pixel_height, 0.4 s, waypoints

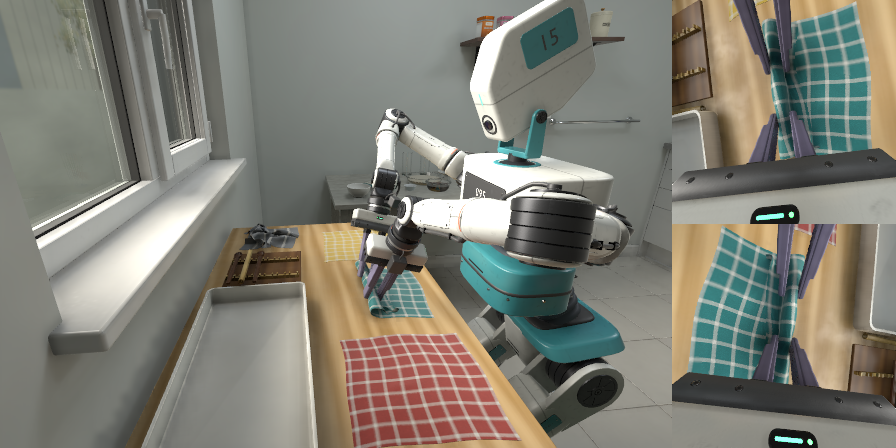R 75 457 858, -21 90 -38, -96 -26 -9, 21. L 84 457 759, -28 90 33, 96 26 9, 21. Base. Camera 485, -1 34 94, 100 1 0

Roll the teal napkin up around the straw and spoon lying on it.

R361270036497500526496 L368289036497500527496 B500500500
